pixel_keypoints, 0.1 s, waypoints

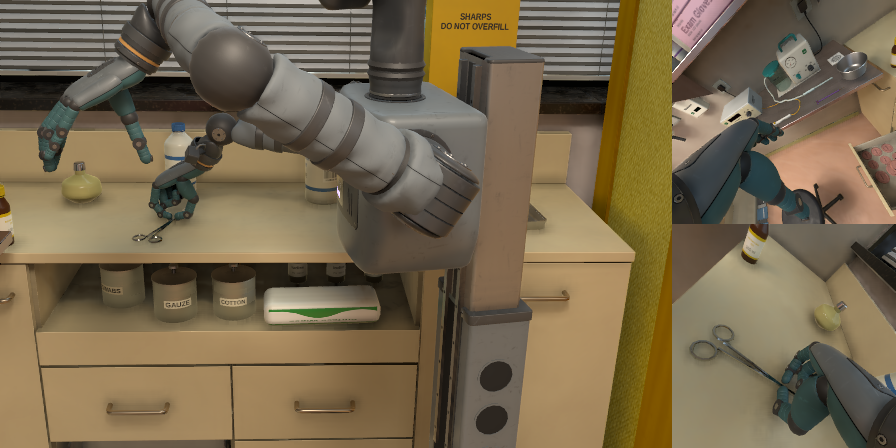R -329 -6 1630, -2 94 35, -97 -10 23, 0, tips 18 36 107, 19 56 108, 7 45 62, -10 43 56, -22 42 51. L -309 -88 1051, -2 94 35, 98 -6 21, 96, tips 15 12 123, 21 -106 124, 4 -106 125, -13 -107 122, -28 -104 102. Camera 569, 2 -94 -35

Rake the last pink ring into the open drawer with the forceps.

R335410500345496500333493501t500499500i500501500m500500500r500500500l500500500 L256261500309396500218401500
